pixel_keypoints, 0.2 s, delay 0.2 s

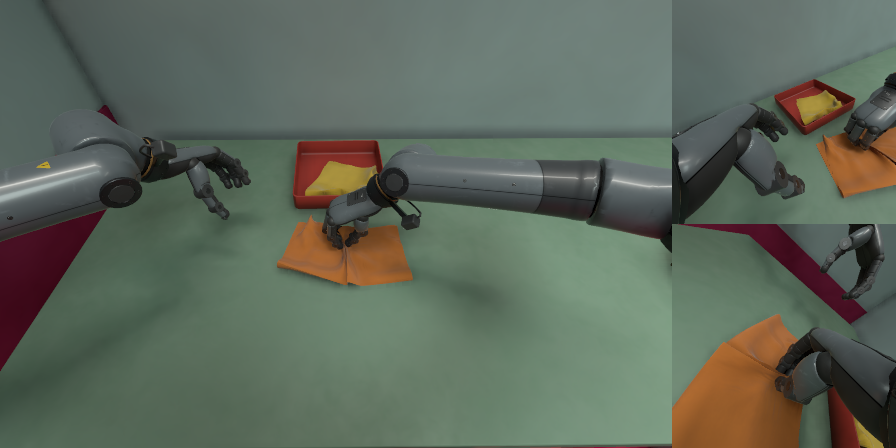R 19 37 661, -3 66 75, -100 -7 2, 1, tips 17 40 121, 24 57 124, 6 58 123, -13 55 121. L -193 -54 579, 44 65 62, -16 74 -66, 70, tips 17 -3 123, 27 -89 125, 6 -90 125, -16 -90 121. Base. Head 0 49. Camera 537, 0 -66 -75

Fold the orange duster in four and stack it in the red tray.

R512463495512523496505523495t502512496i499491497m500497499r500499500 L348377501t500499500i499500500m500500500r500500500 B500500500
